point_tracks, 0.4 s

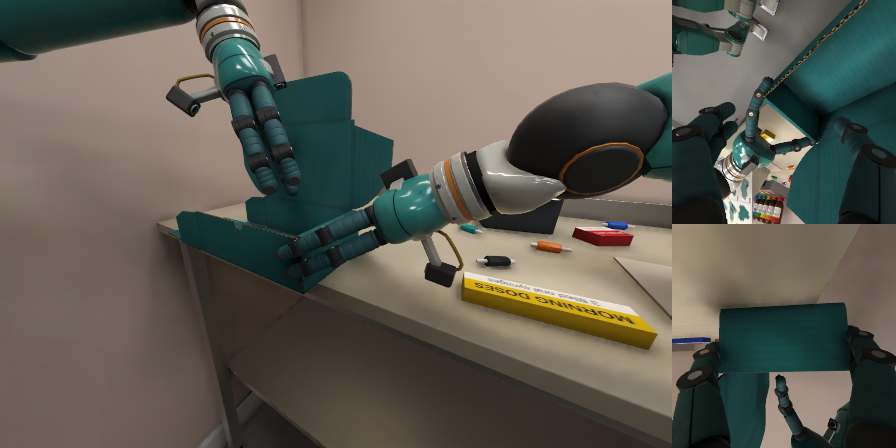R -5 20 299, -71 31 63, -57 27 -78, 126, tips 0 -77 144, 12 72 147, -12 75 146. L -60 -51 267, 35 93 12, -11 -8 99, 109, tips 0 65 146, 12 -61 147, -12 -61 147. Base. Head 22 19. Camera 162, 0 -95 -32
0: (415.7, 205.8, 0.224)
1: (358.3, 223.3, 0.356)
2: (292.4, 260.3, 0.243)
3: (0.000, -0.077, 0.144)
4: (0.012, 0.072, 0.147)
5: (-0.012, 0.075, 0.146)
10: (244.2, 78.8, 0.253)
11: (289.3, 184.7, 0.331)
12: (276.4, 172.1, 0.203)
13: (0.000, 0.065, 0.146)
14: (0.012, -0.061, 0.147)
15: (-0.012, -0.061, 0.147)
base: (0.000, 0.000, 0.000)
head: (0.382, 0.325)

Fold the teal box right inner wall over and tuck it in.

0: (415.0, 206.9, 0.225)
1: (357.0, 224.6, 0.354)
2: (294.6, 259.9, 0.246)
3: (0.000, -0.054, 0.151)
4: (0.012, 0.047, 0.153)
5: (-0.012, 0.065, 0.150)
10: (257.3, 74.8, 0.248)
11: (288.5, 184.6, 0.323)
12: (304.1, 172.0, 0.213)
13: (0.000, 0.059, 0.146)
14: (0.012, -0.055, 0.147)
15: (-0.012, -0.053, 0.147)
head: (0.379, 0.325)
